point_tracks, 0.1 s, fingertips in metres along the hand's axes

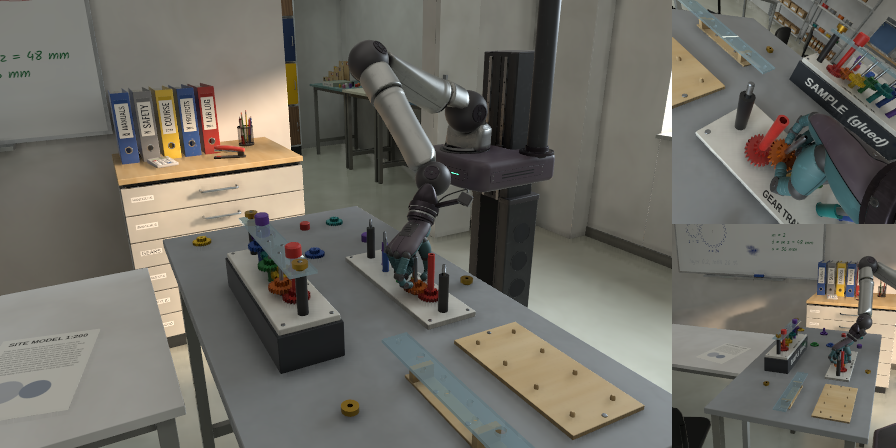R 170 131 1112, 16 97 19, -75 25 -61, 19, tips 17 24 106, 17 70 108, 7 45 63, -10 43 56, -22 42 51. Base. Camera 532, -4 -94 -34
0: (408.0, 230.1, 1.089)
1: (421.8, 282.2, 1.124)
2: (409.7, 288.2, 1.100)
3 thumb: (0.017, 0.024, 0.106)
4 index: (0.017, 0.070, 0.108)
5 middle: (0.007, 0.045, 0.063)
6 ring: (-0.010, 0.043, 0.056)
7 little: (-0.022, 0.042, 0.051)
base: (0.000, 0.000, 0.000)

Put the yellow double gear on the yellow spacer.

0: (407.6, 230.2, 1.089)
1: (421.4, 282.3, 1.124)
2: (409.4, 288.2, 1.100)
5 middle: (0.007, 0.045, 0.069)
6 ring: (-0.010, 0.043, 0.060)
7 little: (-0.021, 0.041, 0.055)
